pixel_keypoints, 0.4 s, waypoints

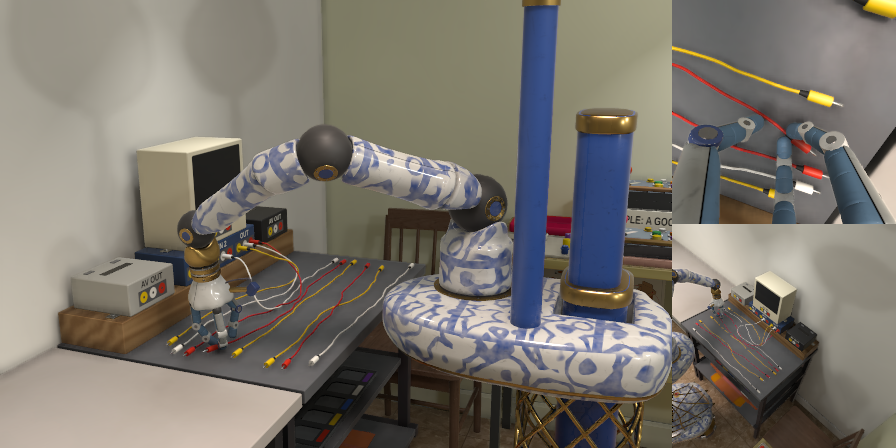R -240 240 1468, 12 92 38, -59 37 -72, 22, tips 0 -34 147, 10 6 147, -9 5 147. Base. Camera 608, -2 -97 -25

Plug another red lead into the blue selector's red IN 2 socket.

R373597500388669496381678505t500500499i487493492m511493493 B500500500
